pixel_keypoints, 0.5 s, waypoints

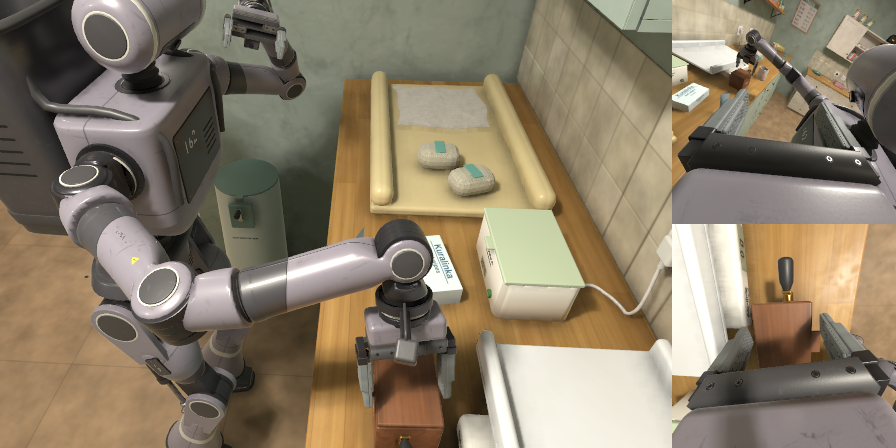R 94 221 650, 8 91 40, -99 10 -5, 94. L -160 -353 953, 12 69 -71, -95 -12 -27, 94. Camera 708, 0 -76 -65

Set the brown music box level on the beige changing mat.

R584664450618758481533757492 L418196500
